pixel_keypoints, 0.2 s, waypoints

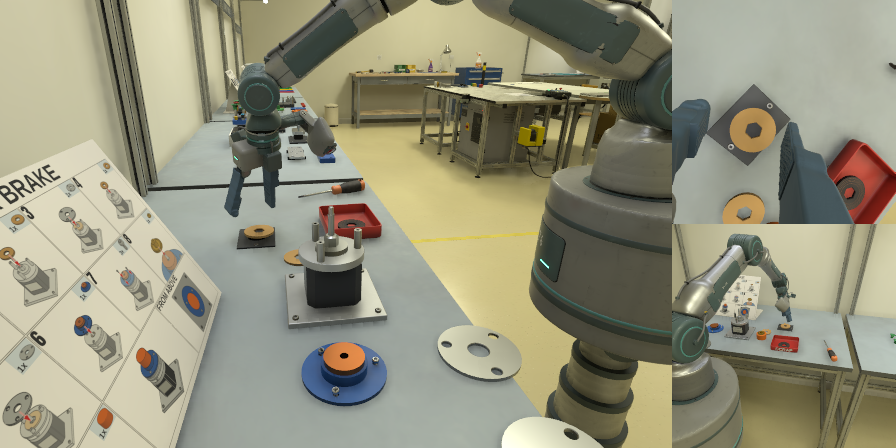R -149 -50 899, -4 78 63, 81 -34 48, 74. Base. Camera 376, 0 -92 -38

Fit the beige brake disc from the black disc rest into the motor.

R429412516413492515451471514 B500500500
